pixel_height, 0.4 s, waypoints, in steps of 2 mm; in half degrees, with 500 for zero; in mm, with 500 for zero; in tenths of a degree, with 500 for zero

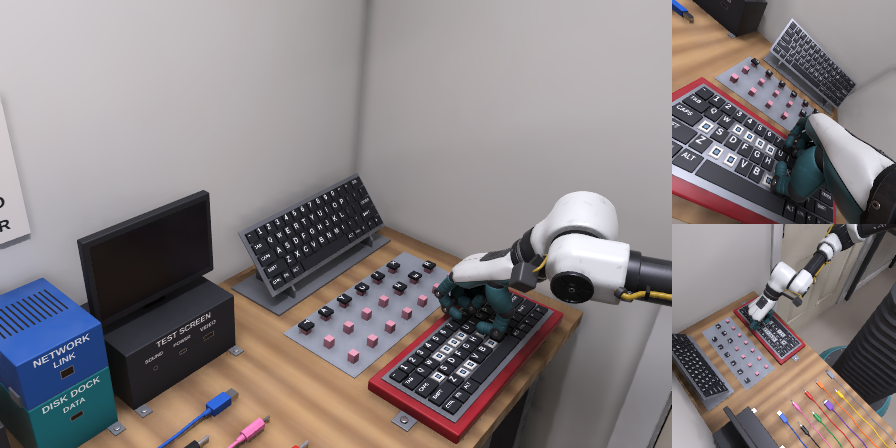R 212 537 674, 0 100 1, -76 -1 65, 13, tips 17 27 106, 17 67 108, 6 43 73, -10 41 62, -22 41 57. Base. Camera 1360, 3 49 87, 100 -5 0

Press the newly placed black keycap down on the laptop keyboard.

R456318414506500507501t500500500i500500500m500500501r500500503l501499502 B500500500
